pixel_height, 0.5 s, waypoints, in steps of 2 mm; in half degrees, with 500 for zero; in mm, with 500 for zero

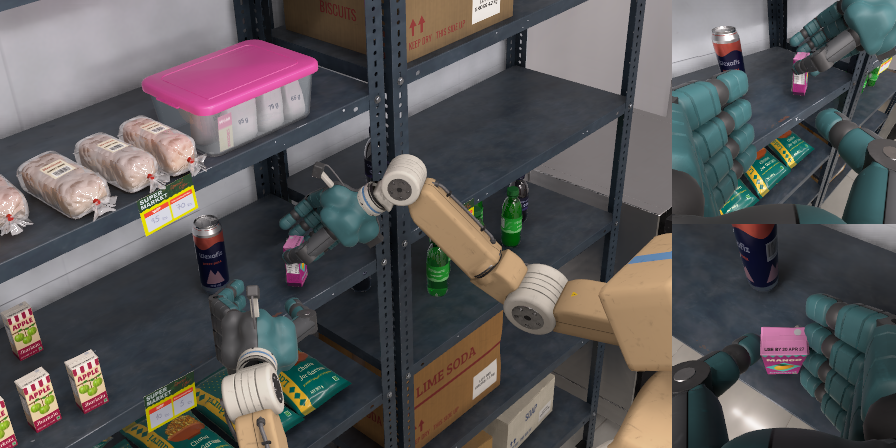R -130 952 1476, -76 61 21, 27 0 96, 38, tips 0 -33 179, 43 31 183, 14 31 183, -14 31 183, -43 31 183. L -175 921 1230, -2 19 98, 100 -1 2, 64, tips 0 46 180, 43 -44 183, 14 -44 183, -14 -44 183, -43 -44 183. Camera 2299, -3 52 85, 100 6 0

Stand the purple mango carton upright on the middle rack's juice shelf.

R277254668500496501485t500518495i500491497m500491498r500491498l500491497 L265309689500500500501t500500500i500500500m500500500r500500500l500500500
